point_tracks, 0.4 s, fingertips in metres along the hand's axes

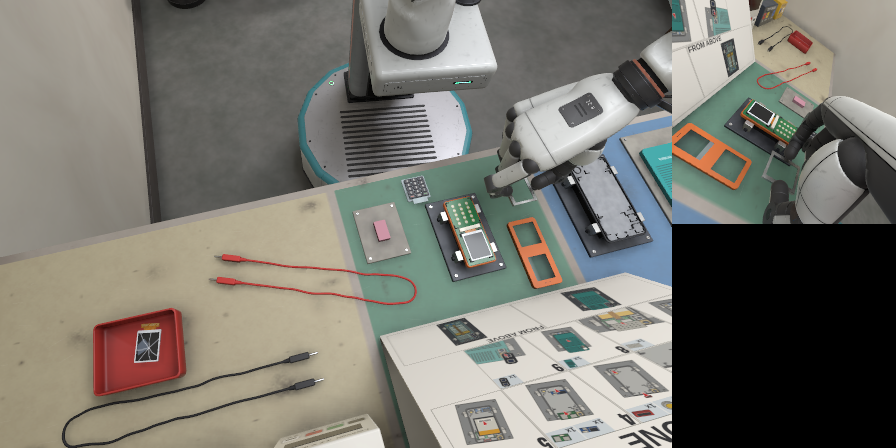R 299 -57 620, -2 42 91, -97 23 -12, 19, tips 24 39 155, 24 95 157, 9 62 90, -14 58 80, -31 59 73. Camera 605, 1 -35 -94
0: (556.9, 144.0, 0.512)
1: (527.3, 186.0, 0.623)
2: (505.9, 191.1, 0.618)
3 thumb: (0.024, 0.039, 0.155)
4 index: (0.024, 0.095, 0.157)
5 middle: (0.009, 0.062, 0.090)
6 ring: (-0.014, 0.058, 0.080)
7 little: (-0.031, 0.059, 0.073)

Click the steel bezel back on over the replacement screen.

0: (528.6, 184.8, 0.480)
1: (498.2, 222.5, 0.591)
2: (484.0, 225.8, 0.588)
3 thumb: (0.024, 0.046, 0.152)
4 index: (0.025, 0.087, 0.154)
5 middle: (0.009, 0.064, 0.088)
6 ring: (-0.015, 0.061, 0.079)
7 little: (-0.030, 0.059, 0.072)
